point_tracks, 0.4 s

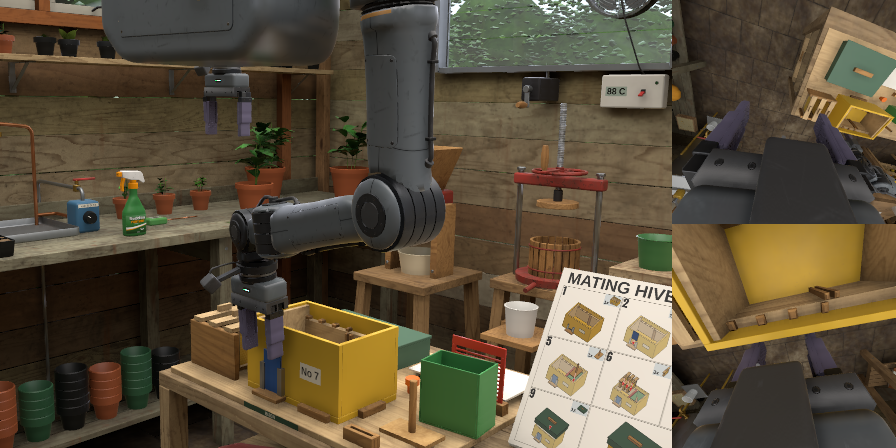R -127 211 1283, 4 97 22, 71 13 -70, 57. L -243 -210 1658, -1 99 17, 78 12 -61, 94. Base. Camera 1338, 1 -99 -17
0: (257.1, 278.4, 1.256)
1: (247.5, 339.7, 1.310)
2: (275.8, 350.6, 1.256)
10: (225.7, 74.2, 1.638)
11: (244.3, 129.9, 1.623)
12: (209.0, 128.0, 1.693)
base: (0.000, 0.000, 0.000)

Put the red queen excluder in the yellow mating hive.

0: (259.3, 226.5, 1.228)
1: (255.9, 291.7, 1.276)
2: (268.3, 299.7, 1.234)
10: (225.7, 74.1, 1.638)
11: (244.3, 129.9, 1.624)
12: (209.0, 128.0, 1.693)
